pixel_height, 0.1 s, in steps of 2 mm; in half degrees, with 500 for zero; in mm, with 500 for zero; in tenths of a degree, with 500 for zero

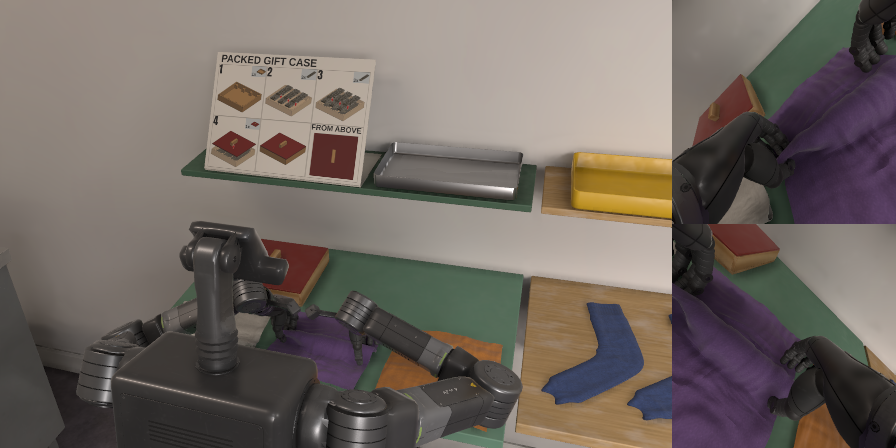R 15 1013 1156, 1 100 1, 23 -1 97, 54, tips 15 13 124, 21 82 126, 4 82 125, -12 82 122, -28 84 109. L -169 1015 1223, 0 100 1, -44 1 -90, 12, tips 16 -32 123, 21 -59 124, 4 -61 124, -12 -58 122, -27 -61 110. Base. Camera 1788, -2 50 86, 100 5 0

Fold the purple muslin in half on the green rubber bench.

R362350386500500500504t502496501i500500500m500500500r500500500l500500500 L286333386500500500499t500500501i500500501m500500500r500501500l500502500 B500500500
